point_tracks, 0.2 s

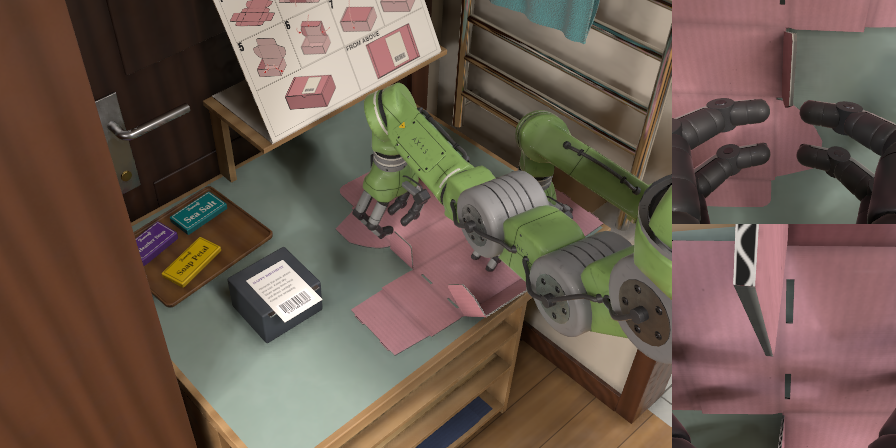R 348 30 1571, 3 70 71, -79 45 -41, 126, tips 18 -101 127, 18 103 128, -18 103 128, -18 -102 129. L 98 0 1515, 4 71 70, -80 44 -40, 19, tips 18 18 130, 18 -17 130, -18 -18 131, -18 18 130. Base. Camera 1140, -4 -71 -71
0: (530.1, 192.7, 1.486)
1: (548.0, 221.7, 1.601)
2: (493.3, 257.6, 1.541)
3: (0.018, -0.101, 0.127)
4: (0.018, 0.103, 0.128)
5: (-0.018, 0.103, 0.128)
6: (-0.018, -0.102, 0.129)
10: (390.1, 173.1, 1.430)
11: (381.1, 227.9, 1.507)
12: (398.0, 218.3, 1.523)
13: (0.018, 0.018, 0.130)
14: (0.018, -0.017, 0.130)
15: (-0.018, -0.018, 0.131)
16: (-0.018, 0.018, 0.130)
base: (0.000, 0.000, 0.000)

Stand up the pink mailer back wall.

0: (530.1, 197.9, 1.493)
1: (548.2, 226.8, 1.608)
2: (494.4, 263.2, 1.547)
3: (0.018, -0.099, 0.128)
4: (0.018, 0.097, 0.133)
5: (-0.018, 0.100, 0.130)
6: (-0.018, -0.094, 0.135)
10: (391.1, 175.3, 1.432)
11: (380.5, 228.5, 1.512)
12: (397.4, 218.9, 1.527)
14: (0.018, -0.018, 0.130)
16: (-0.018, 0.017, 0.130)
